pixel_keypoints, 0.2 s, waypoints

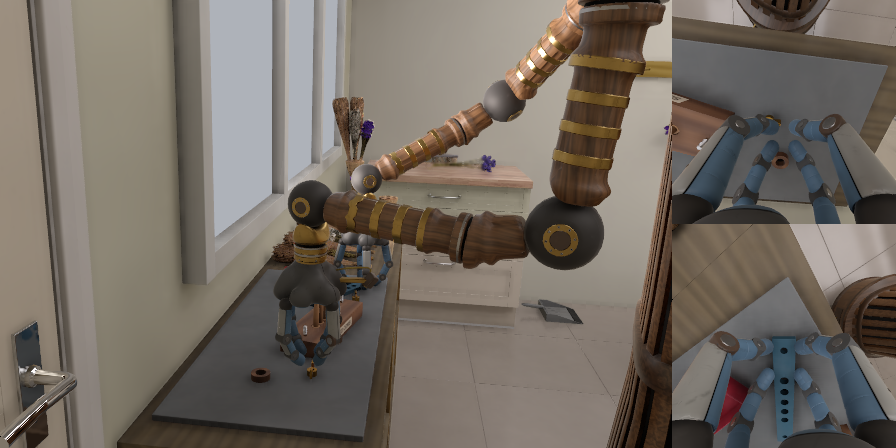R 73 155 1632, -3 97 24, 6 24 -97, 49, tips 0 -34 178, 34 0 178, 1 34 178, -34 0 178. L -49 238 1097, -2 97 24, 69 18 -70, 28, tips 0 23 179, 23 0 178, 0 -24 179, -24 0 179. Base. Camera 568, 3 -97 -24

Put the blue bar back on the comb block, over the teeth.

R534518512531574509534584515t500501500i497497499m498498500r502502499 L474598500483696498464681502i499500500m500500500r500500500 B500500500
